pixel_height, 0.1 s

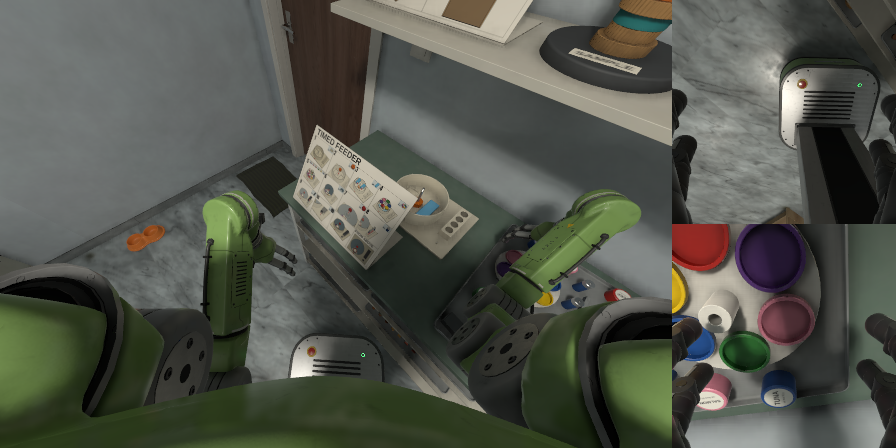R 592 632 291, 13 99 9, -53 0 85, 111, tips 18 -63 146, 18 63 146, -18 63 147, -18 -63 147. L -195 598 236, 0 100 0, 100 0 -6, 126, tips 18 74 147, 18 -74 147, -18 -74 147, -18 74 147. Base. Camera 727, 0 85 53, 100 0 0

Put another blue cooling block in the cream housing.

R546263092499533502500t500500500i500500500m500500500r500500500 L266264129 B500500500
